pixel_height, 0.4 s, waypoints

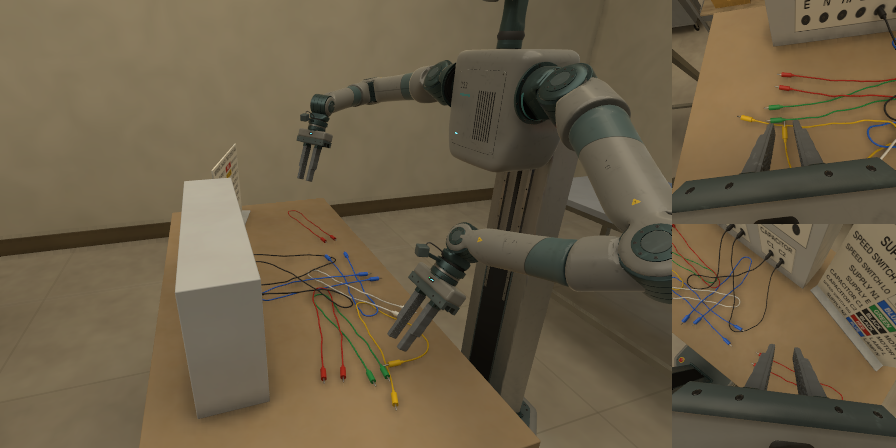R -106 401 1357, -23 93 -27, -75 0 66, 34. L 147 573 693, -53 82 -20, -35 0 94, 34. Base. Camera 646, 0 40 92, 100 -1 0

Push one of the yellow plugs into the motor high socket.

R304176245500501500500 L397355029499508500496 B500501500
